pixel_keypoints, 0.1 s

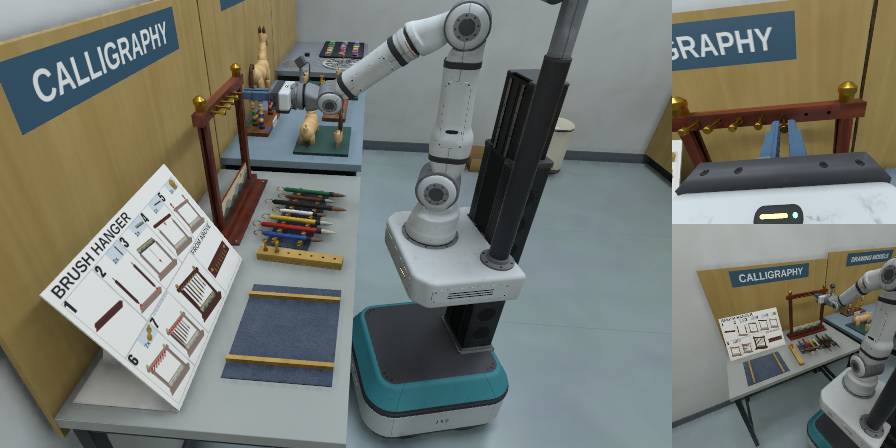R -236 -348 1123, -100 -6 5, 8 -56 83, 11. Base. Camera 687, 2 -83 -56

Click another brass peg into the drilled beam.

R455308500410306504412303496 B500500500
